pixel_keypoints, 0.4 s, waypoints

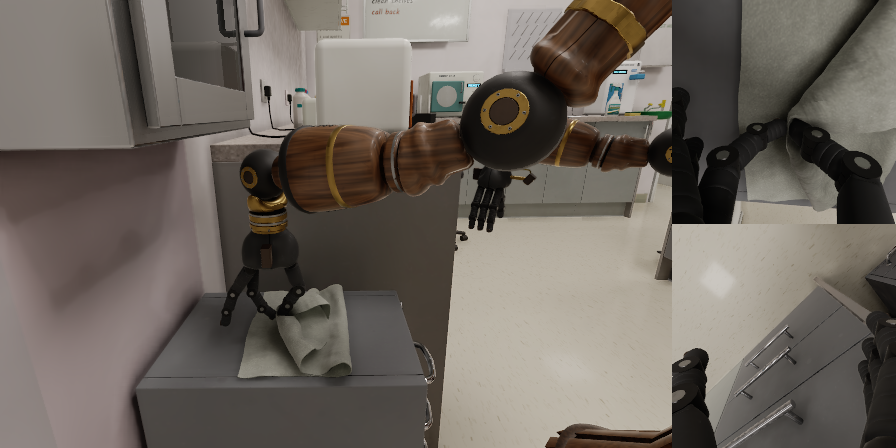R 417 -15 988, 2 96 29, -66 23 -71, 126, tips 0 -75 145, 23 74 147, 0 74 147, -23 74 147. L -105 147 630, 1 96 29, 100 -3 4, 0, tips 0 13 145, 23 -82 144, 0 -4 147, -23 -79 145. Camera 977, -1 -96 -29

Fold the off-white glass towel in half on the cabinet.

R658424500 L434528500453625501423627499t500512499i500483489m500480499r500477486
